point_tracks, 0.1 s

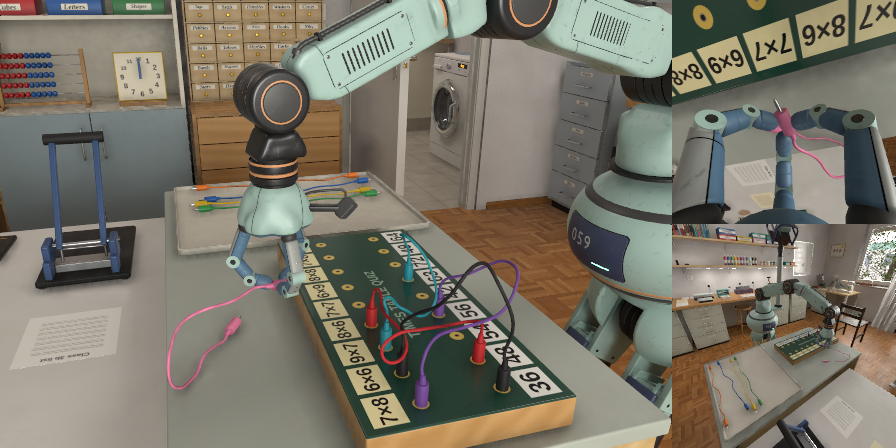R -77 85 754, 0 93 38, -50 33 -80, 15, tips 0 -16 132, 14 8 132, -13 7 132. Base. Camera 436, 0 -93 -37
0: (273.8, 202.4, 0.708)
1: (284.7, 281.7, 0.768)
2: (269.3, 292.8, 0.740)
3: (0.000, -0.016, 0.132)
4: (0.014, 0.008, 0.132)
5: (-0.013, 0.007, 0.132)
base: (0.000, 0.000, 0.000)

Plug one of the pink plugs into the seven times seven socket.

0: (275.3, 229.0, 0.722)
1: (282.5, 307.4, 0.775)
2: (273.6, 314.3, 0.759)
3: (0.000, -0.015, 0.131)
4: (0.011, 0.007, 0.130)
5: (-0.010, 0.007, 0.130)
